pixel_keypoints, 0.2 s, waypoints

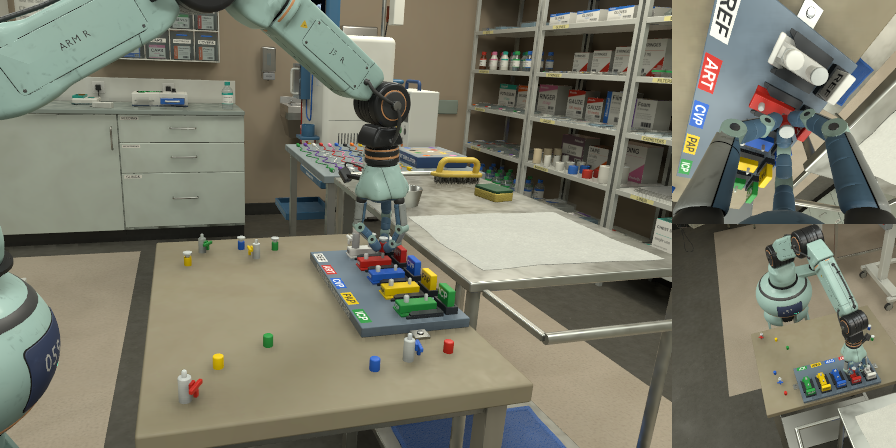R 85 35 1008, 3 94 33, 96 -12 24, 8, tips 0 -11 146, 12 7 146, -11 6 146. Base. Camera 374, 4 -96 -28

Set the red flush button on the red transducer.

R545435500540532501550529499t500507497i488494493m510494494 B500500500
